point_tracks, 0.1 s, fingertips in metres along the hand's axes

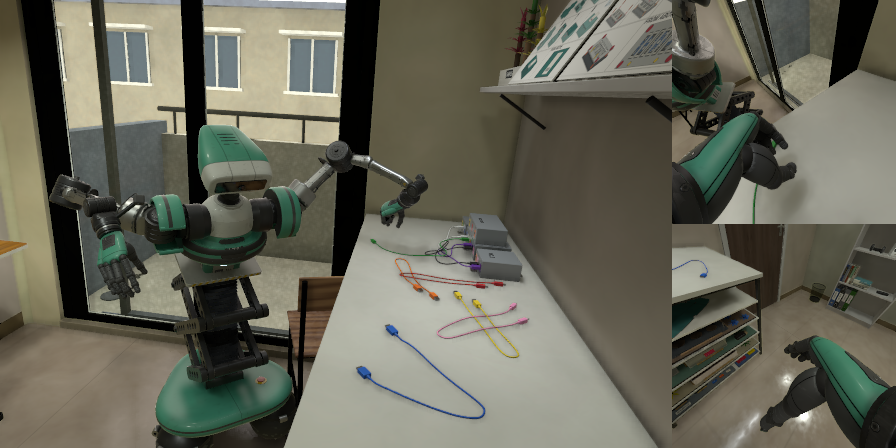R -504 143 1148, 41 84 36, 20 31 -93, 96, tips 15 -12 123, 21 106 124, 4 106 125, -13 107 122, -28 104 102. L 219 0 1718, 14 77 62, 90 16 -40, 13, tips 15 -27 124, 15 -67 126, 6 -43 74, -10 -40 66, -21 -39 59. Base. Camera 568, 5 -96 -29
0: (110.6, 240.3, 1.105)
1: (142.7, 269.7, 1.202)
2: (133.3, 288.9, 1.094)
3 thumb: (0.015, -0.012, 0.123)
4 index: (0.021, 0.106, 0.124)
5 middle: (0.004, 0.106, 0.125)
6 ring: (-0.013, 0.107, 0.122)
7 little: (-0.028, 0.104, 0.102)
10: (390.1, 197.9, 1.643)
11: (396.1, 223.8, 1.711)
12: (388.0, 222.4, 1.724)
13 thumb: (0.015, -0.027, 0.124)
14 index: (0.015, -0.067, 0.126)
15 middle: (0.006, -0.043, 0.074)
16 ring: (-0.010, -0.040, 0.066)
17 little: (-0.021, -0.039, 0.059)
base: (0.000, 0.000, 0.000)

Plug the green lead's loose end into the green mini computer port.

0: (110.6, 240.4, 1.105)
1: (142.7, 269.8, 1.202)
2: (133.3, 289.0, 1.094)
10: (387.2, 199.5, 1.637)
11: (391.2, 225.1, 1.710)
12: (382.6, 224.0, 1.719)
13 thumb: (0.014, -0.028, 0.125)
14 index: (0.015, -0.066, 0.126)
